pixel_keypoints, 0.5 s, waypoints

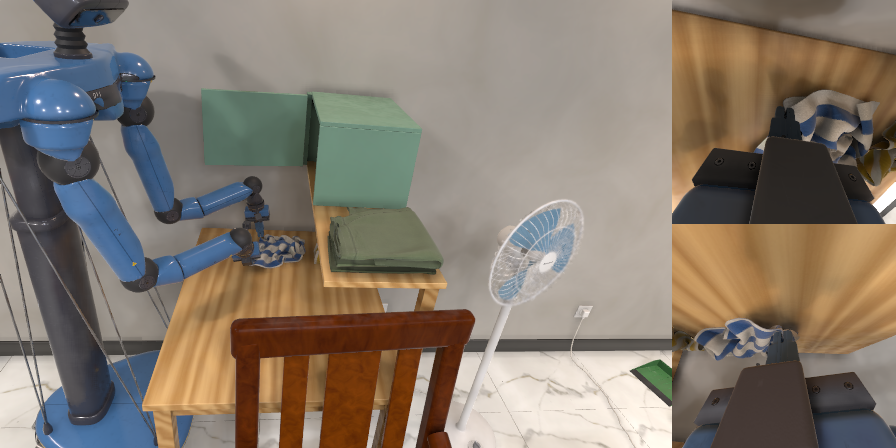R -320 133 1549, -5 37 93, -98 14 -11, 2. L -314 38 1747, 4 83 55, 100 -7 4, 2. Base. Camera 932, 10 -87 -47

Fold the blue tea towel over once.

R401548461410559465407560466 L413474481421512483418512483 B500500500
